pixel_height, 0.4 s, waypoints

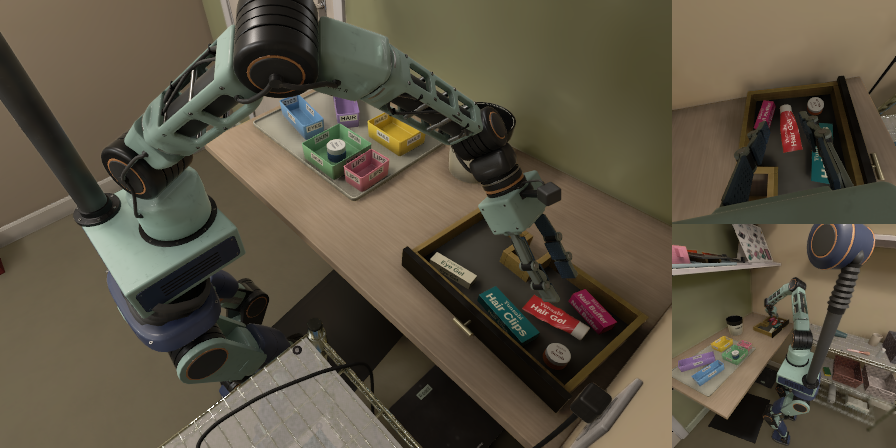R 332 605 414, 49 73 -48, -70 -1 -72, 54. Base. Camera 712, -5 73 68, 100 7 0

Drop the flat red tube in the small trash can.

R564295080499506498500 B500500500
